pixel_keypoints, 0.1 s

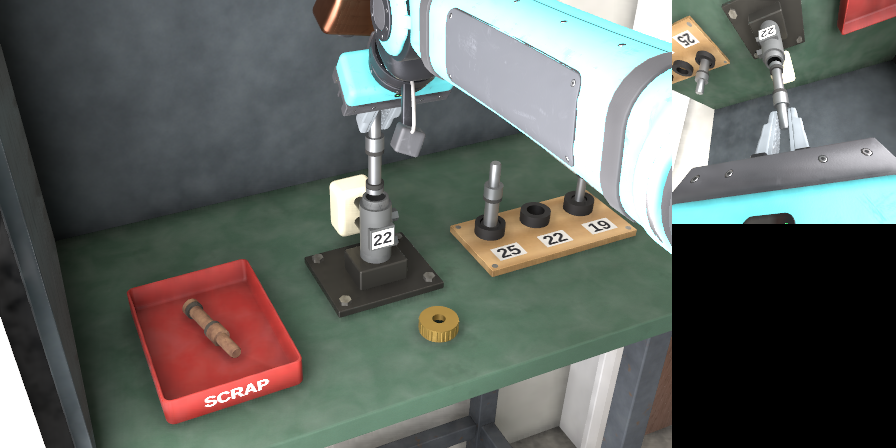R 42 -116 890, -16 30 94, -96 19 -23, 13. Camera 1453, -3 -83 -56

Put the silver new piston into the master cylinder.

R563278507546352505529356508
